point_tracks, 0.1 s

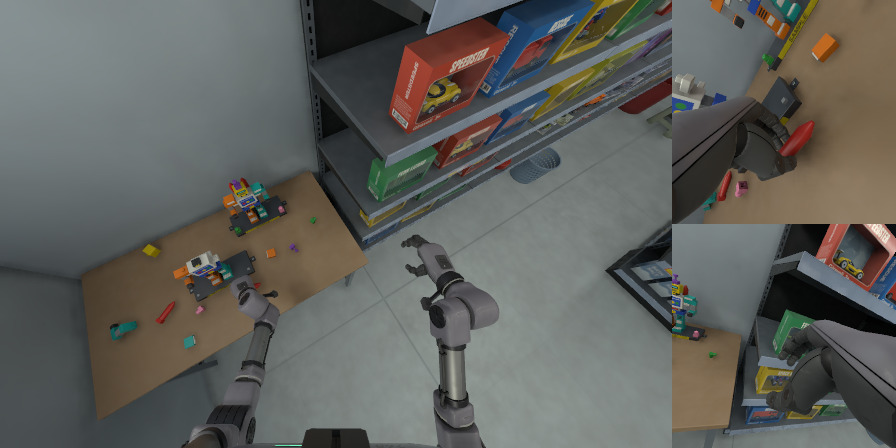R 215 95 668, -29 8 95, -7 -100 7, 50, tips 15 15 124, 23 79 125, 5 79 125, -11 40 66, -27 37 60. L -363 274 919, -29 54 79, 50 79 -35, 17, tips 15 -32 124, 22 -64 126, 5 -63 125, -11 -40 64, -27 -37 58. Base. Head 0 66. Camera 980, 0 -41 -91
0: (436.1, 257.5, 0.553)
1: (408.1, 266.7, 0.665)
2: (405.9, 243.3, 0.670)
3: (0.015, 0.015, 0.124)
4: (0.023, 0.079, 0.125)
5: (0.005, 0.079, 0.125)
6: (-0.011, 0.040, 0.066)
7: (-0.027, 0.037, 0.060)
10: (245.7, 280.1, 0.824)
11: (248.1, 293.9, 0.912)
12: (244.9, 285.9, 0.925)
13: (0.015, -0.032, 0.124)
14: (0.022, -0.064, 0.126)
15: (0.005, -0.063, 0.125)
16: (-0.011, -0.040, 0.064)
17: (-0.027, -0.037, 0.058)
base: (0.000, 0.000, 0.000)
head: (0.001, 1.153)

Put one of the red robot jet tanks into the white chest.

0: (436.1, 257.4, 0.553)
1: (408.1, 266.7, 0.665)
2: (405.9, 243.2, 0.670)
3: (0.015, 0.014, 0.124)
10: (243.3, 277.3, 0.788)
11: (247.8, 289.7, 0.882)
12: (246.2, 284.7, 0.891)
13: (0.016, -0.041, 0.121)
14: (0.022, -0.059, 0.124)
15: (0.005, -0.058, 0.123)
16: (-0.011, -0.040, 0.060)
17: (-0.027, -0.037, 0.056)
